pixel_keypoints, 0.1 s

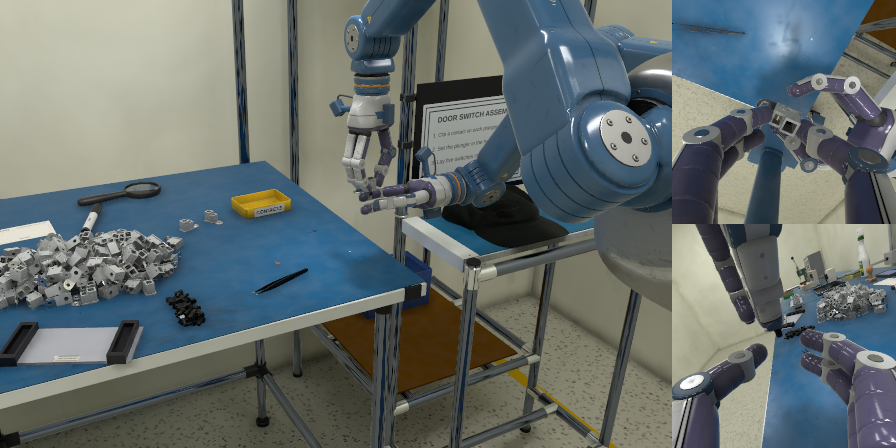R 67 -36 1172, -88 18 -43, -45 -6 89, 29, tips 0 -24 146, 12 22 146, -12 22 146. L 61 -75 1148, 2 94 34, 66 -27 70, 21, tips 0 17 145, 12 -17 147, -12 -25 146. Camera 564, 1 -92 -40

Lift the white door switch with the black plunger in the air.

R594451500543468502532467498t500500500i500499501m500491501 L534328500539431496529436505t500494498i500508497m500500500
